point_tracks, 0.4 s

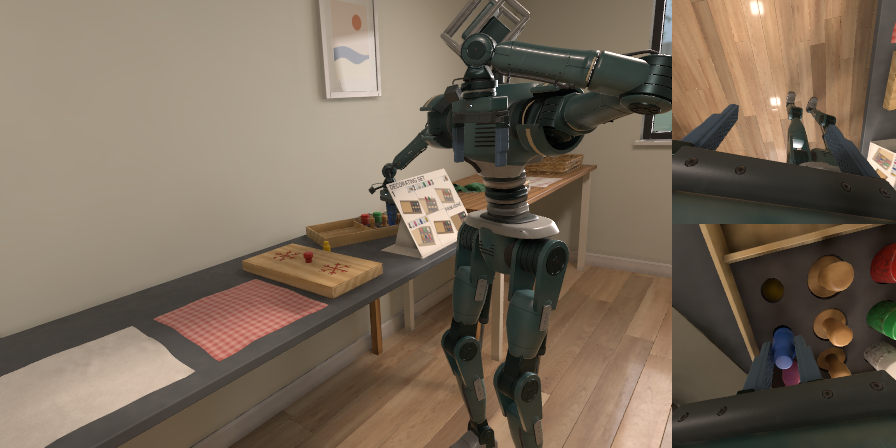R 247 -29 1928, 8 96 25, -41 -20 89, 27. L 295 -136 902, 7 97 25, -42 -20 89, 110. Base. Camera 1336, -8 -97 -25
0: (389.5, 189.8, 1.898)
1: (393.7, 217.5, 1.907)
2: (388.2, 215.6, 1.949)
10: (478.1, 97.2, 0.873)
11: (456.6, 155.6, 0.960)
12: (501.5, 159.5, 0.845)
base: (0.000, 0.000, 0.000)

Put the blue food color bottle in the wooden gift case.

0: (389.8, 190.5, 1.897)
1: (393.8, 218.1, 1.908)
2: (388.7, 216.3, 1.947)
10: (478.1, 97.3, 0.872)
11: (456.7, 155.6, 0.960)
12: (501.5, 159.5, 0.845)
